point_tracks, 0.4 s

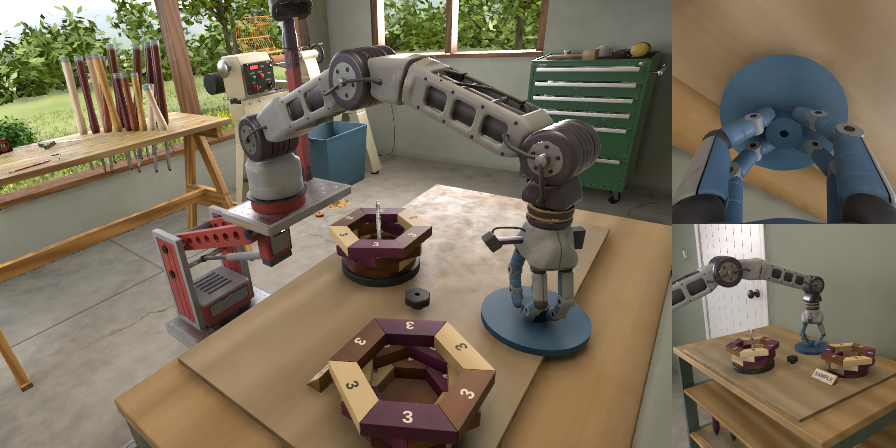R 316 130 666, 8 90 44, -1 -44 90, 18, tips 19 -17 145, 18 17 145, -18 17 145, -18 -17 146. Base. Camera 472, -8 -90 -43
0: (544.6, 238.4, 0.613)
1: (539.6, 312.6, 0.649)
2: (529.2, 298.0, 0.683)
3: (0.019, -0.017, 0.145)
4: (0.018, 0.017, 0.145)
5: (-0.018, 0.017, 0.145)
6: (-0.018, -0.017, 0.146)
base: (0.000, 0.000, 0.000)

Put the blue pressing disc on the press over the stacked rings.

0: (544.8, 225.7, 0.605)
1: (537.6, 298.5, 0.648)
2: (531.1, 289.9, 0.668)
3: (0.018, -0.005, 0.141)
4: (0.018, -0.002, 0.138)
5: (-0.018, -0.001, 0.138)
6: (-0.018, 0.002, 0.138)
